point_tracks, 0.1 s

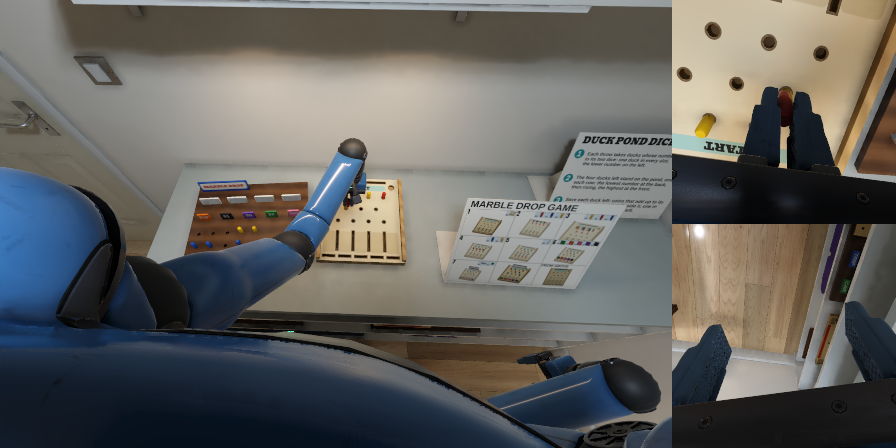R 479 376 647, 0 50 87, -31 -83 47, 94. L 42 -76 919, -1 50 86, -100 -2 0, 12. Base. Camera 876, 0 -50 -87
0: (577.2, 382.9, 0.543)
1: (554.7, 410.4, 0.620)
2: (522.9, 357.0, 0.674)
10: (349.4, 177.0, 0.816)
11: (342.6, 200.2, 0.919)
12: (352.3, 200.4, 0.919)
base: (0.000, 0.000, 0.000)

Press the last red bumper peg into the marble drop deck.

10: (361.4, 174.4, 0.827)
11: (355.4, 197.4, 0.931)
12: (361.3, 197.6, 0.931)
